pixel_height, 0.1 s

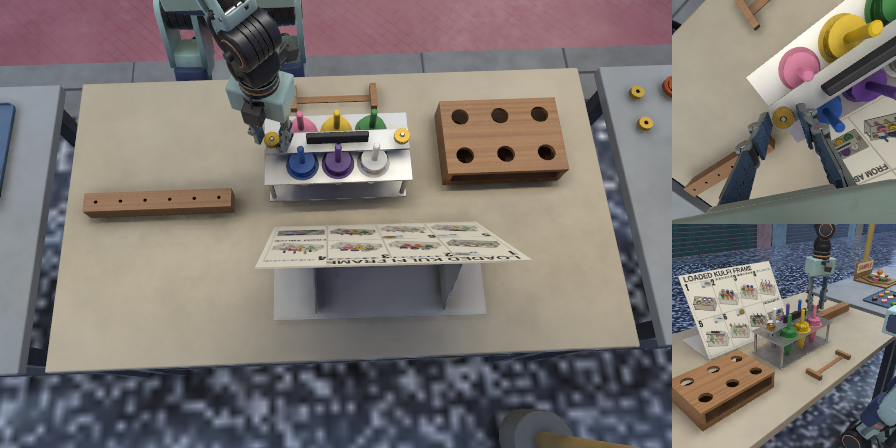R -117 873 466, -1 100 0, 95 0 -30, 40. Base. Camera 1022, 1 95 32, 100 -1 0

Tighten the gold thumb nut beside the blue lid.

R271136150500500500500 B500500500
